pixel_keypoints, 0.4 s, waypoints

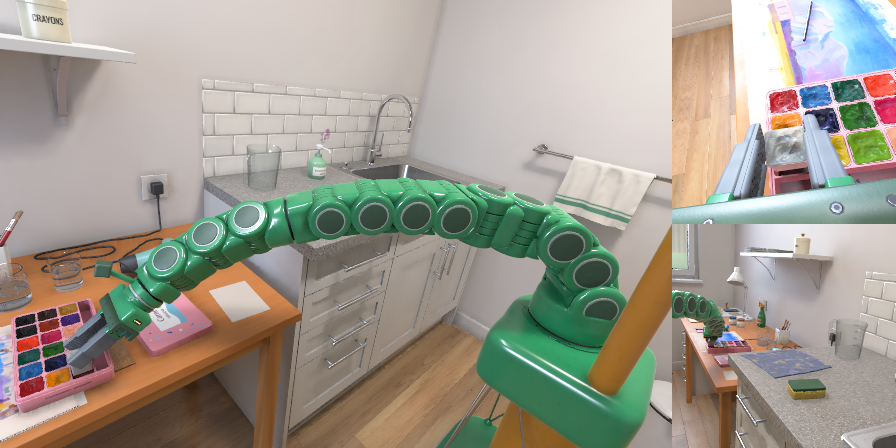R -454 224 622, -70 66 -28, -64 -40 66, 35. Camera 1340, 13 -91 -40

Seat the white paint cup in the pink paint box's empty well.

R301618501245704503240678498
